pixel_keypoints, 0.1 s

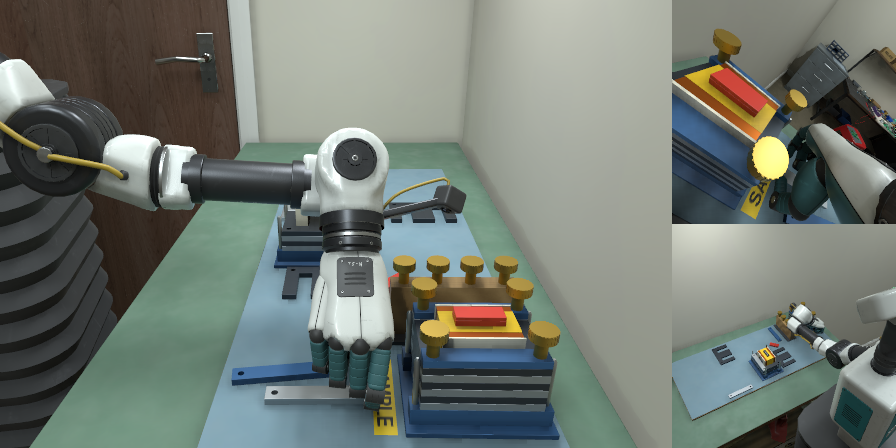R 32 165 539, 1 91 41, 0 41 -91, 15, tips 17 26 106, 17 69 108, 6 44 75, -10 40 66, -22 39 60. Base. Camera 398, -1 -91 -41

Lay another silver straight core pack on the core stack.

R532589500529723504531764496t500500500i500500500m500500500r500500500l501500500 B500500500
